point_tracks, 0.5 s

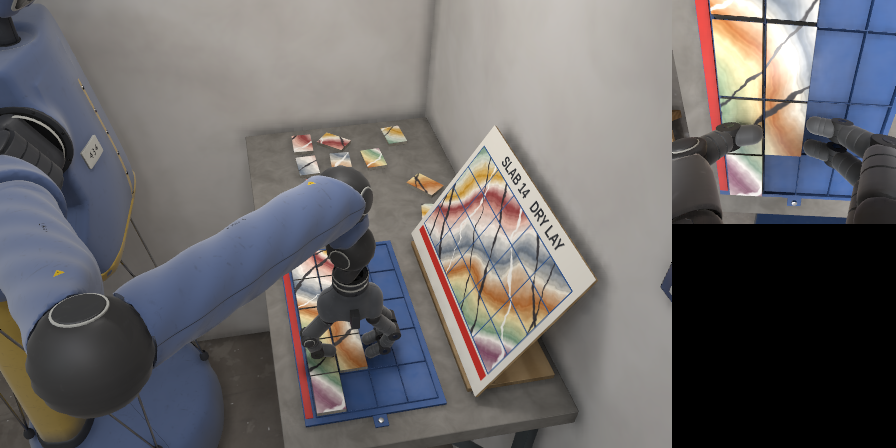R 25 230 1173, 1 74 67, 98 -12 12, 49, tips 0 -37 159, 15 35 161, -15 35 161. Base. Camera 1810, -1 -75 -66
0: (349.1, 306.2, 1.093)
1: (329.8, 352.6, 1.169)
2: (367.4, 346.9, 1.177)
3: (0.000, -0.037, 0.159)
4: (0.015, 0.035, 0.161)
5: (-0.015, 0.035, 0.161)
base: (0.000, 0.000, 0.000)

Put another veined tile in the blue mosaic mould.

0: (350.5, 276.9, 1.100)
1: (332.6, 327.6, 1.172)
2: (367.7, 317.6, 1.188)
3: (0.000, -0.036, 0.159)
4: (0.015, 0.034, 0.160)
5: (-0.015, 0.034, 0.160)
